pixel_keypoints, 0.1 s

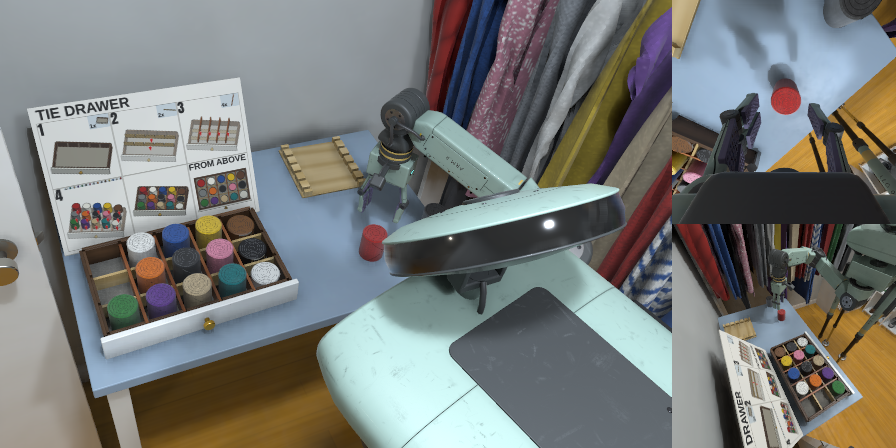R 95 -34 1342, -12 69 71, 88 41 -24, 62. Base. Camera 1056, 12 -69 -72

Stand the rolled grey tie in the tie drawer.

R578400517549453516584476516 B500500500
